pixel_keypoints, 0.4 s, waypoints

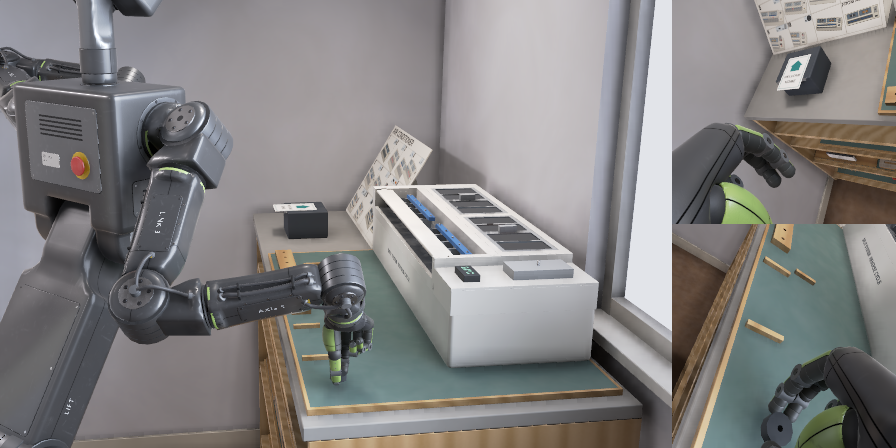R 3 244 1389, -1 97 26, 12 -26 96, 22, tips 15 28 124, 24 65 125, 7 66 125, -10 40 65, -21 39 58. L -392 -143 2007, -1 96 27, -60 21 -77, 47, tips 15 -16 125, 24 -78 126, 6 -78 126, -10 -40 66, -21 -39 59. Base. Camera 639, 1 -97 -26

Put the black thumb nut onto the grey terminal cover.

R527550501524658507526648495t501514497i499493499m499492497r500500496l501500496 L333335500326413501345406499t500500500i500499500m500499500r501501499l500500500 B500500500
